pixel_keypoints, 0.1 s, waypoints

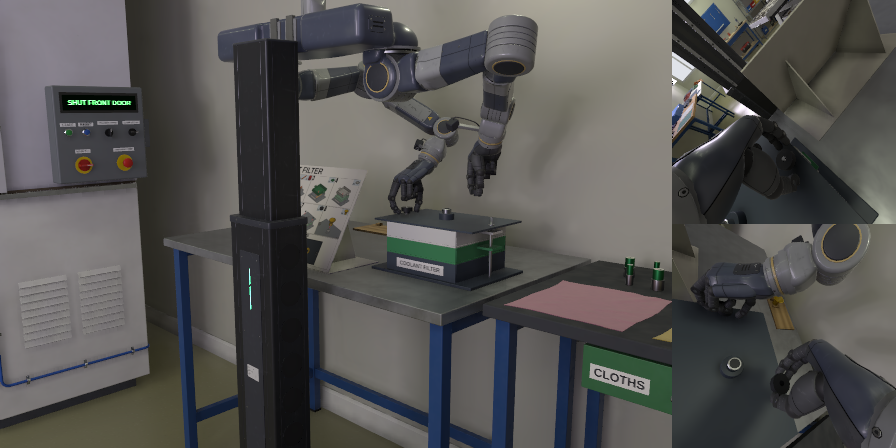R 365 -89 1600, 1 99 17, -2 -17 99, 23, tips 15 25 125, 24 64 126, 6 64 125, -10 43 56, -22 42 51. L 196 -44 1713, 1 98 17, 92 -7 39, 45, tips 15 -16 124, 23 -76 125, 6 -77 125, -10 -40 66, -22 -39 59. Base. Camera 1270, -1 -99 -17

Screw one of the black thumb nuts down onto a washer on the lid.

R640378500640448505638446495t502516496i498489497m500497499r500499501l501500501 L570410500578473506560477494t500500500m500500500r500500500l500500499 B500500500
